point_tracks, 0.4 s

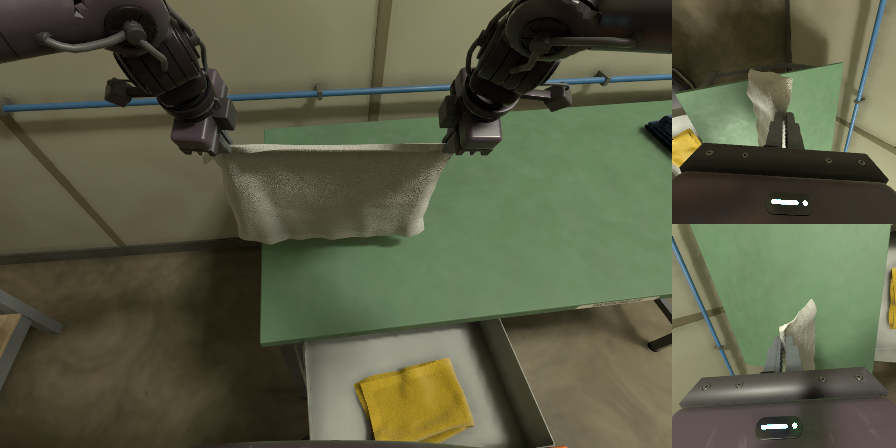R 193 -135 555, -1 22 97, 0 97 -22, 5. L -189 -135 556, 0 22 98, 8 -97 22, 4. Base. Head 0 52. Camera 1499, 0 -61 -79
0: (481.0, 101.1, 0.438)
1: (448.8, 136.1, 0.558)
2: (449.9, 149.4, 0.552)
10: (192.7, 101.5, 0.439)
11: (224.1, 136.4, 0.558)
12: (221.9, 149.4, 0.553)
base: (0.000, 0.000, 0.000)
head: (0.000, 0.907)

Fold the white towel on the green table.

0: (482.0, 101.9, 0.439)
1: (450.4, 138.0, 0.558)
2: (451.3, 148.8, 0.553)
10: (193.7, 101.7, 0.439)
11: (224.2, 137.5, 0.558)
12: (222.4, 148.4, 0.554)
base: (0.004, -0.063, 0.033)
